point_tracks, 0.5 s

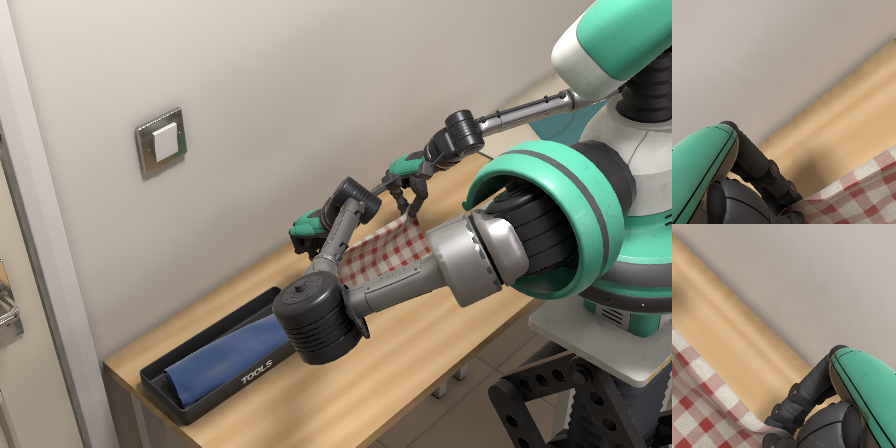R 131 -29 1857, 2 79 61, -83 -33 45, 0, tips 16 32 124, 21 45 124, 6 43 123, -10 42 56, -22 42 51. L -23 62 1747, 3 78 63, 69 44 -58, 0, tips 15 -31 123, 21 -45 124, 5 -44 124, -10 -43 56, -22 -42 51. Base. Camera 1227, -3 -78 -62
0: (406.0, 154.4, 1.784)
1: (409.2, 209.3, 1.853)
2: (400.0, 205.9, 1.862)
3: (0.016, 0.032, 0.124)
4: (0.021, 0.045, 0.124)
5: (0.006, 0.043, 0.123)
6: (-0.010, 0.042, 0.056)
7: (-0.022, 0.042, 0.051)
10: (319.4, 204.4, 1.671)
11: (325.8, 260.7, 1.741)
12: (318.2, 255.4, 1.752)
13: (0.015, -0.031, 0.123)
14: (0.021, -0.045, 0.124)
15: (0.005, -0.044, 0.124)
16: (-0.010, -0.043, 0.056)
17: (-0.022, -0.042, 0.051)
base: (0.000, 0.000, 0.000)

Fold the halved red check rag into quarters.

0: (391.8, 127.1, 1.779)
1: (395.6, 183.1, 1.848)
2: (386.3, 180.0, 1.856)
3: (0.018, 0.051, 0.117)
4: (0.020, 0.037, 0.120)
5: (0.005, 0.036, 0.119)
6: (-0.010, 0.043, 0.056)
7: (-0.021, 0.042, 0.051)
10: (306.2, 176.2, 1.662)
11: (313.7, 233.8, 1.732)
12: (305.7, 229.0, 1.743)
13: (0.017, -0.051, 0.117)
14: (0.019, -0.035, 0.120)
15: (0.004, -0.036, 0.119)
16: (-0.010, -0.043, 0.055)
17: (-0.021, -0.042, 0.051)
